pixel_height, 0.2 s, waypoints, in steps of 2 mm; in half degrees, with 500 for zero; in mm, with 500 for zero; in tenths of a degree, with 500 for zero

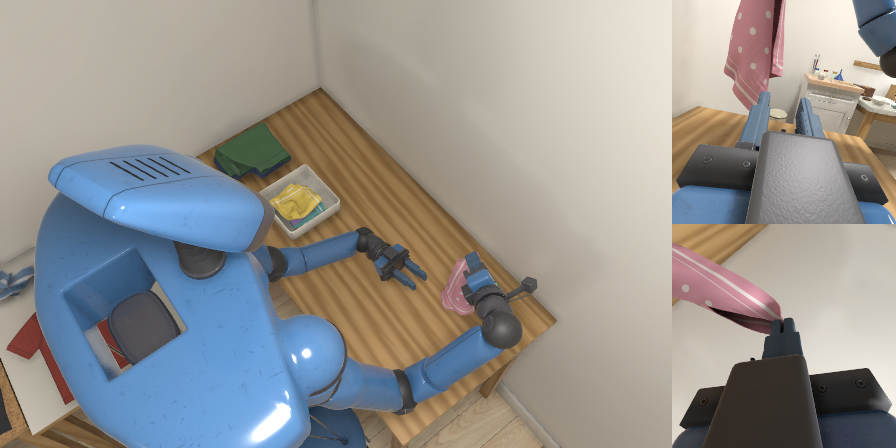R 258 1160 607, -8 40 91, -50 -81 32, 2. L 156 1421 684, 65 -24 -72, -74 0 -67, 33. Base. Camera 2378, -4 85 52, 100 5 0

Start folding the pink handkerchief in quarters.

R472259609500500500503 L422287476500504500502 B500500500
